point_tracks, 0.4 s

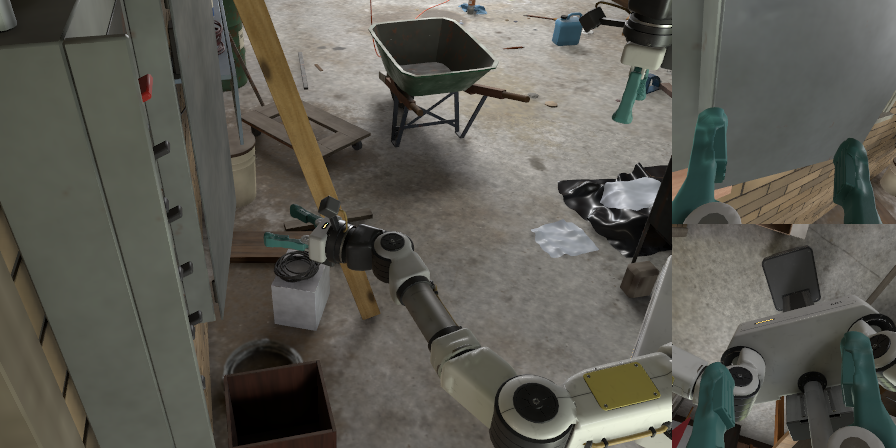R 412 -170 856, 1 80 60, 55 -50 67, 72. L -86 2 1014, -90 -26 35, 44 -54 72, 72. Camera 2053, 0 -80 -60
0: (655.8, 15.6, 0.784)
1: (621.7, 114.4, 0.825)
2: (636.7, 89.9, 0.886)
10: (348.9, 243.9, 0.972)
11: (296.6, 209.8, 1.047)
12: (269.0, 240.1, 0.981)

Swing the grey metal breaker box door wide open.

0: (657.8, 15.3, 0.783)
1: (623.6, 114.2, 0.824)
2: (638.5, 89.6, 0.885)
10: (350.1, 243.5, 0.970)
11: (297.7, 209.3, 1.045)
12: (270.0, 239.6, 0.979)
